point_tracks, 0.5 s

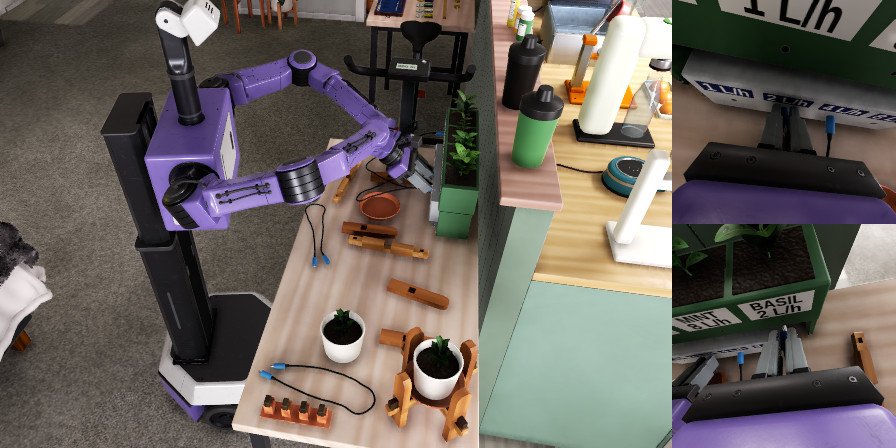R 250 -107 1519, 73 58 36, -18 67 -72, 11. L 285 -165 1707, 73 59 36, -18 66 -72, 11. Base. Camera 1086, -1 -73 -68
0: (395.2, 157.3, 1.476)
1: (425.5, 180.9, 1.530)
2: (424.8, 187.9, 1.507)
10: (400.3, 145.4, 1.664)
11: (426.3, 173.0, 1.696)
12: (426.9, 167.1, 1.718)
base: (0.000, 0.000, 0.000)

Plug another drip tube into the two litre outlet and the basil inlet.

0: (397.5, 158.7, 1.477)
1: (427.3, 183.6, 1.528)
2: (426.9, 188.1, 1.513)
10: (400.3, 145.2, 1.665)
11: (426.2, 171.8, 1.701)
12: (426.7, 168.0, 1.715)
base: (0.001, 0.000, -0.002)
